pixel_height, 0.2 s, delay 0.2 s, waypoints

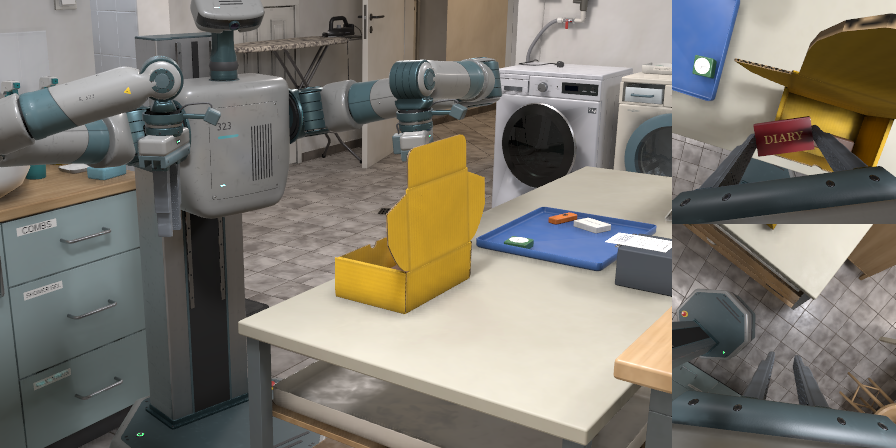R -294 428 1481, 0 100 0, -15 0 -99, 35. L 167 449 1637, 10 99 -1, -20 1 -98, 99. Base. Camera 570, 0 28 96, 100 0 0

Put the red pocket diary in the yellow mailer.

R169225142500501500500 L410234117498549500482 B500500500
